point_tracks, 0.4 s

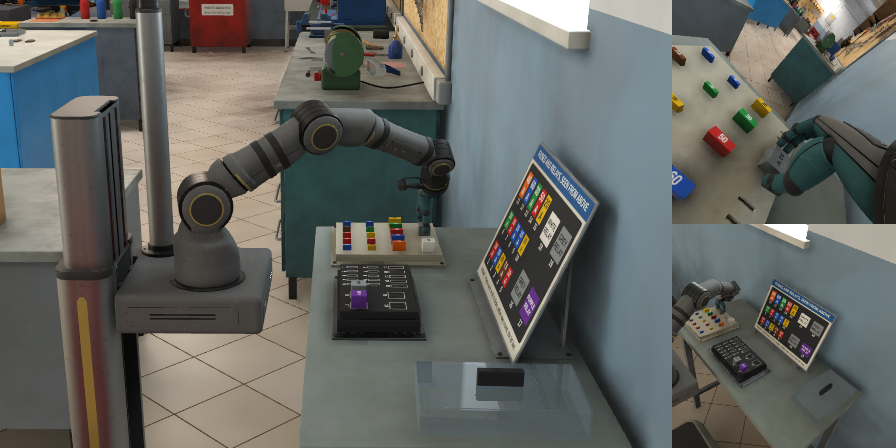R 205 2 2101, -1 95 32, 0 -32 95, 38, tips 12 14 104, 20 65 105, 6 65 105. Base. Camera 681, 1 -95 -31
0: (425.4, 174.1, 2.063)
1: (424.4, 227.9, 2.073)
2: (422.1, 219.9, 2.129)
3: (0.012, 0.014, 0.104)
4: (0.020, 0.065, 0.105)
5: (0.006, 0.065, 0.105)
base: (0.000, 0.000, 0.000)

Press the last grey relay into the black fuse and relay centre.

0: (425.3, 174.7, 2.064)
1: (424.1, 227.7, 2.080)
2: (422.3, 221.2, 2.125)
3: (0.012, 0.020, 0.104)
4: (0.020, 0.059, 0.105)
5: (0.006, 0.058, 0.105)
